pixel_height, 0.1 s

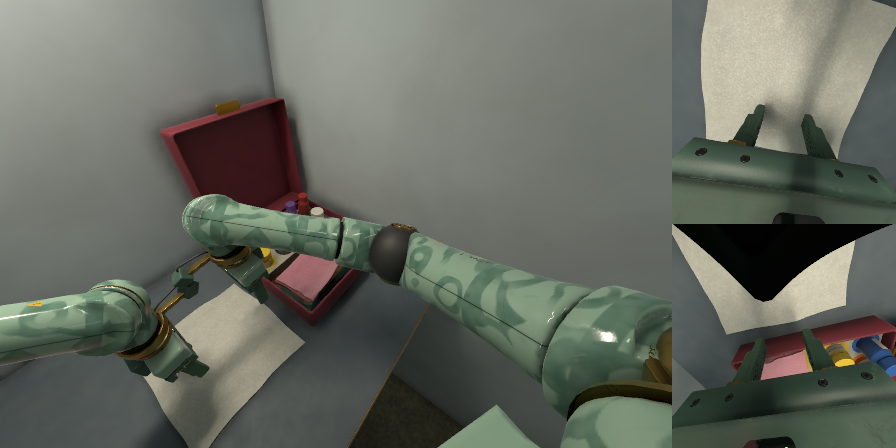R -175 465 316, 6 99 8, -78 0 63, 51. L -271 513 195, 10 99 13, 78 0 -63, 52. Camera 565, 0 66 75, 100 0 0

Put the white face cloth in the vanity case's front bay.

R248297083500500500500 L184364050500500500500
